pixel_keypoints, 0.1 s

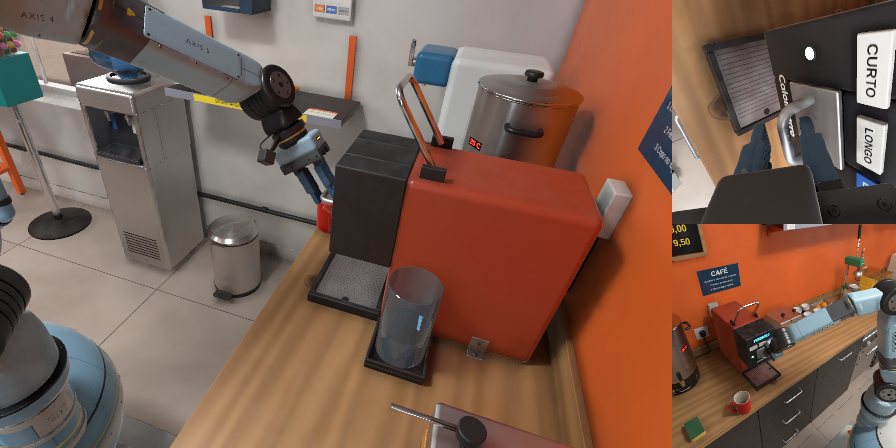R -21 -63 819, 48 81 34, 81 -27 -51, 30. Camera 1542, 7 -82 -57

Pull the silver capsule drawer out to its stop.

R459377499485456490493451509
